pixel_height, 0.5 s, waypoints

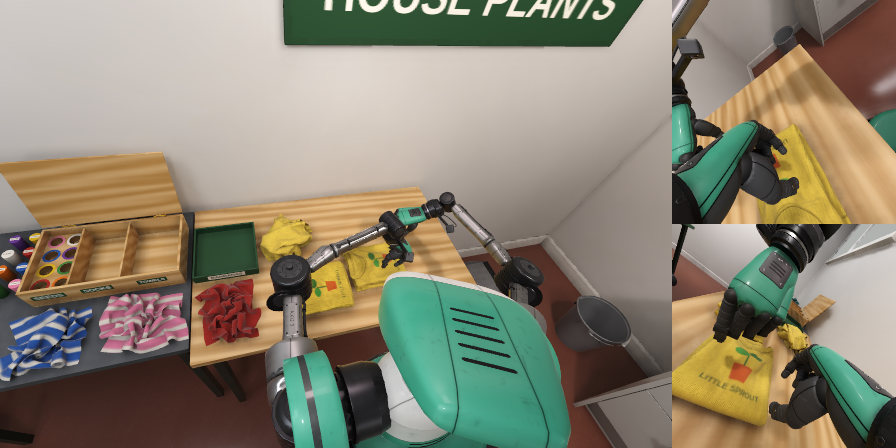R 306 878 700, -33 94 -5, -93 -33 -16, 24, tips 15 20 125, 15 74 125, 6 44 75, -10 40 66, -21 39 60. L 277 875 567, -26 96 -9, -90 -28 -34, 23, tips 15 -20 125, 15 -74 125, 6 -44 74, -10 -40 66, -21 -39 60. Base. Camera 971, 8 76 64, 99 -10 0

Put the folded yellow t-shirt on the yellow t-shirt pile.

R393236077500500501499t500501500i500500500m500500500r500500500l501500500 L401263085499500505501t500501500i500501500m500500500r500500500l500500500 B500500500
